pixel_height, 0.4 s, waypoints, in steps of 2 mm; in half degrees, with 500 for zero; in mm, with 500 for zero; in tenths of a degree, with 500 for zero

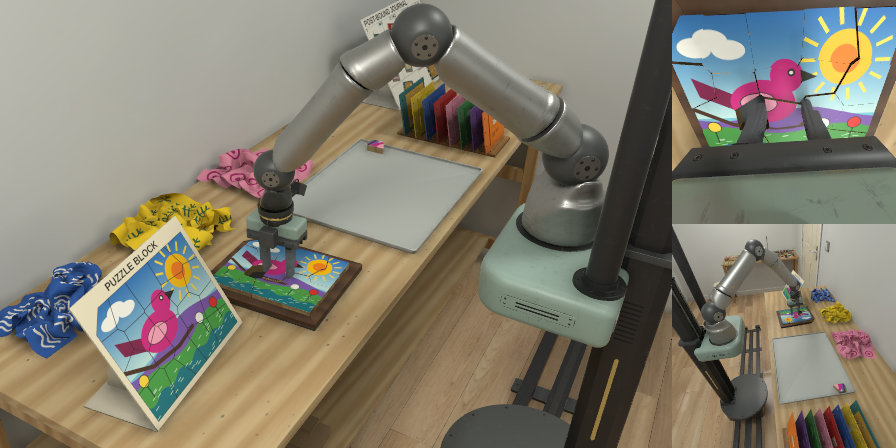R -108 816 1125, 0 100 0, 92 0 -39, 42. Base. Camera 1651, 1 53 85, 100 -1 0

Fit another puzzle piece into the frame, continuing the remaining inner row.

R277267418500500500516 B500501500
